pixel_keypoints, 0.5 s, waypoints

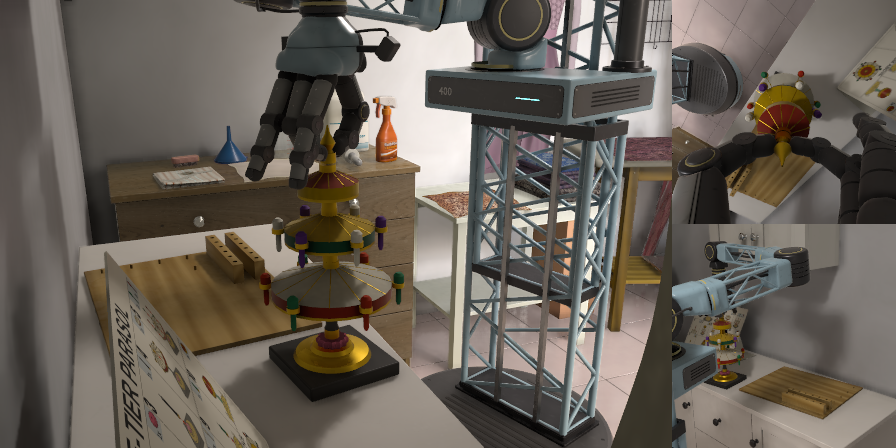R -11 -89 861, 2 95 30, -59 26 -77, 14, tips 0 -21 157, 30 98 175, 0 16 159, -30 106 171. Base. Camera 1283, -2 -95 -30

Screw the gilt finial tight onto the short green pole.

R486259503496398488481399516t500505498i500497501m500490495r500502499 B500500500
